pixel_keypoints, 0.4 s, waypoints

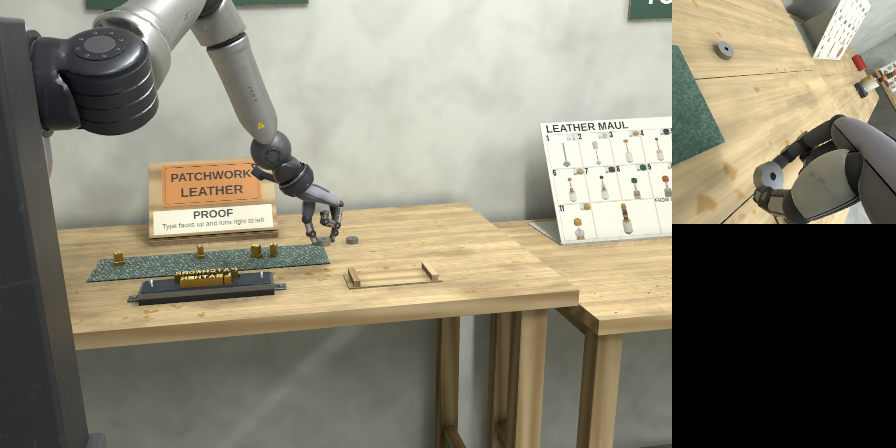R -22 26 1236, 4 97 26, 90 -15 41, 12, tips 13 22 104, 13 55 105, 6 38 53, -9 36 47. Base. Camera 435, -3 -96 -28

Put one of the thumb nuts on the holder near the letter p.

R444433466445533467451528471t501514496i502487496m500500500r500500500 B500500500
